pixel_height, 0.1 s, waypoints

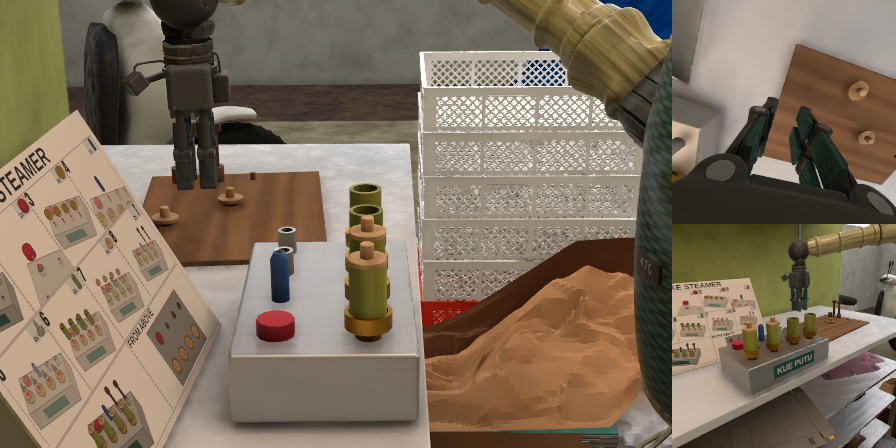R -190 449 1396, 1 100 0, -6 0 100, 28. Camera 581, -1 35 94, 100 2 0

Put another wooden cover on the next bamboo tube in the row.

R169176100501500501500
